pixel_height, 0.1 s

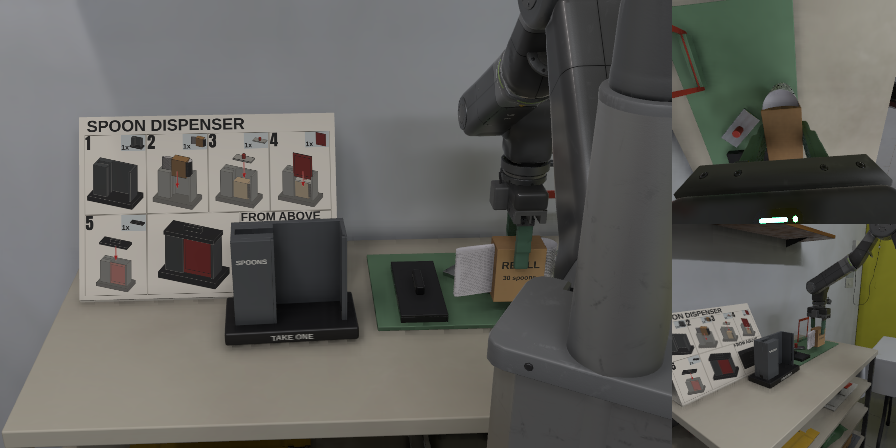R 270 601 1154, 0 100 0, 4 0 -100, 45. Base. Camera 715, 0 43 90, 100 0 0

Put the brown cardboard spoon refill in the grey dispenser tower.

R516247121500500500490 B500500500
